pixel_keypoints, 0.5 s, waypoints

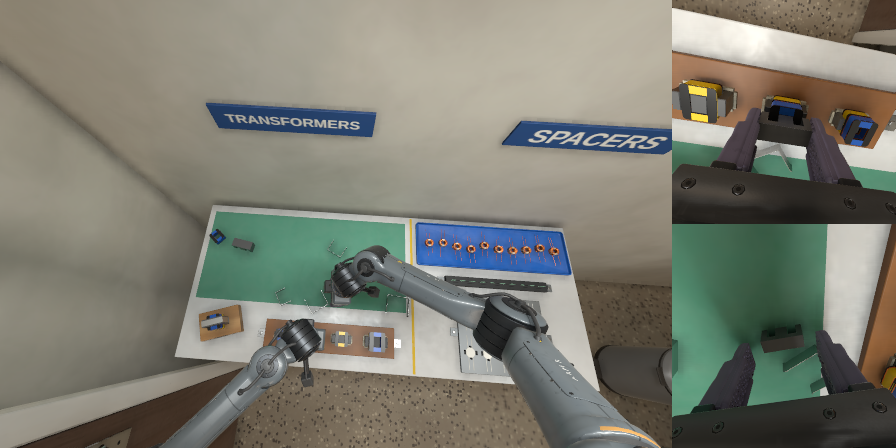R -4 210 884, -17 36 92, 0 93 -36, 64. L -75 320 805, 0 35 94, -100 -7 3, 48. Base. Head 0 69. Camera 1733, 0 -36 -93

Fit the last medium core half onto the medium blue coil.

R505592519498580516498621517 L468669518463666516483668516 B500500500
